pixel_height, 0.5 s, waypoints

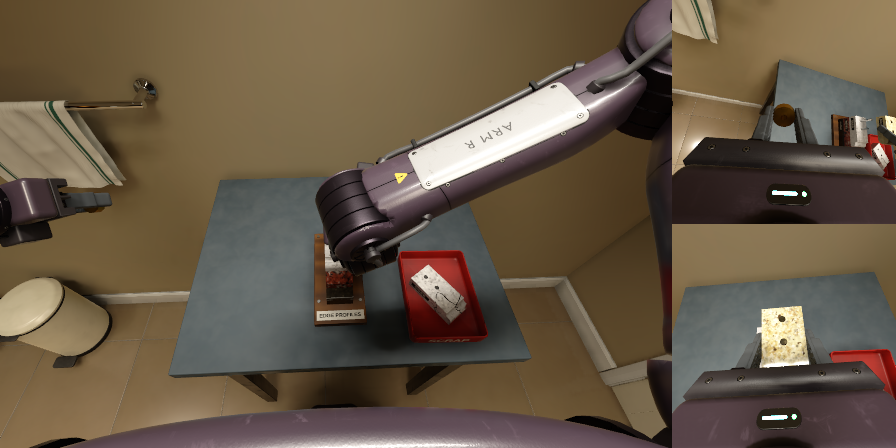R 35 454 356, -1 68 73, 100 -2 4, 56. L -376 348 300, 15 71 69, 96 -27 7, 29. Base. Head -2 53. Camera 633, 0 80 60, 100 0 0

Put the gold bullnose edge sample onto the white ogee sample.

R336215173501500499490 L090202286500500500471 B500500500
